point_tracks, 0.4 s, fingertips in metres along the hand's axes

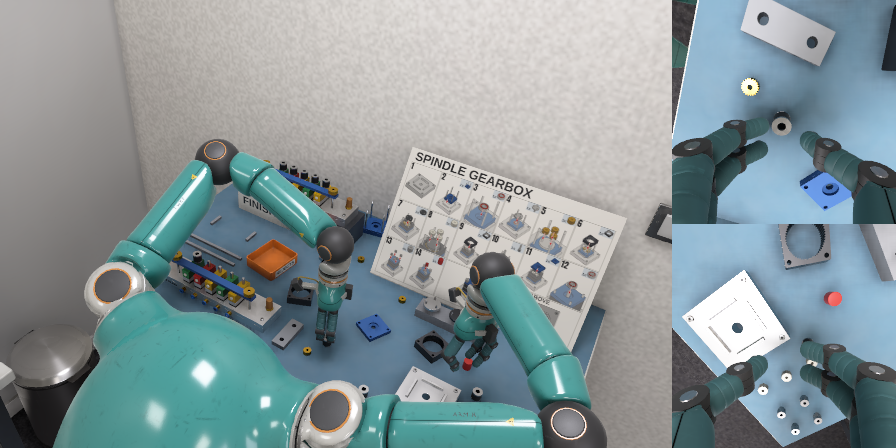R 251 266 1146, -6 78 62, 87 -26 41, 28, tips 0 -23 145, 12 22 147, -12 22 147. L -15 224 1271, -6 78 62, 19 -60 78, 27, tips 0 23 145, 12 -21 146, -12 -22 146. Base. Camera 1014, 7 -78 -62
0: (476.8, 317.7, 1.072)
1: (454.0, 364.0, 1.136)
2: (473.2, 355.4, 1.156)
3 thumb: (0.000, -0.023, 0.145)
4 index: (0.012, 0.022, 0.147)
5 middle: (-0.012, 0.022, 0.147)
10: (331.1, 286.8, 1.197)
11: (330.3, 318.7, 1.289)
12: (325.9, 334.7, 1.253)
13 thumb: (0.000, 0.023, 0.145)
14 index: (0.012, -0.021, 0.146)
15 middle: (-0.012, -0.022, 0.146)
base: (0.000, 0.000, 0.000)

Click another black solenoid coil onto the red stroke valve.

0: (476.8, 317.7, 1.072)
1: (453.9, 364.1, 1.136)
2: (473.3, 355.3, 1.156)
3 thumb: (0.000, -0.022, 0.145)
4 index: (0.012, 0.022, 0.146)
5 middle: (-0.012, 0.022, 0.146)
10: (330.4, 293.2, 1.208)
11: (329.0, 324.2, 1.301)
12: (324.6, 340.1, 1.265)
15 middle: (-0.012, -0.021, 0.146)
